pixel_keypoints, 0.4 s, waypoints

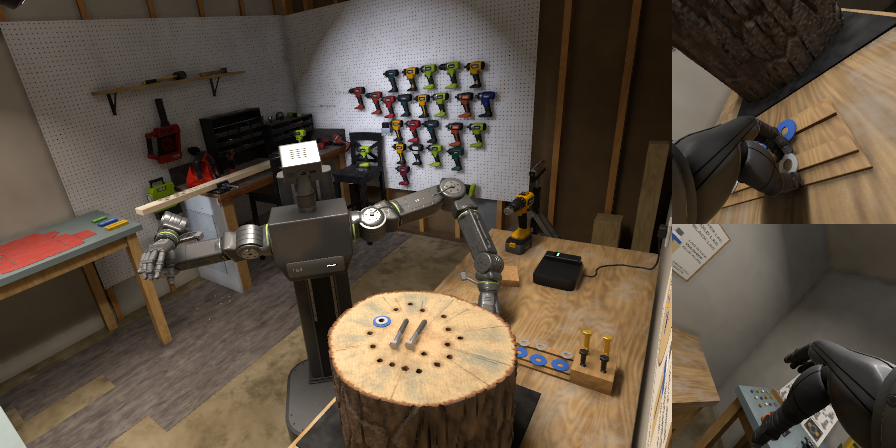R -436 139 1029, 14 94 -30, -3 -30 -95, 81, tips 13 -10 103, 18 89 104, 3 90 105, -11 90 102, -24 88 86. L 462 326 1272, 13 92 38, 33 -40 86, 23, tips 13 -22 104, 20 -56 105, 5 -58 105, -8 -34 50, -18 -33 45. Base. Camera 1566, -12 -92 -38

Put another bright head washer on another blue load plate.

R328513500t500500500 L641606474641651470641660479t500496499i499503499m500504499r499498498l500499500 B500500500
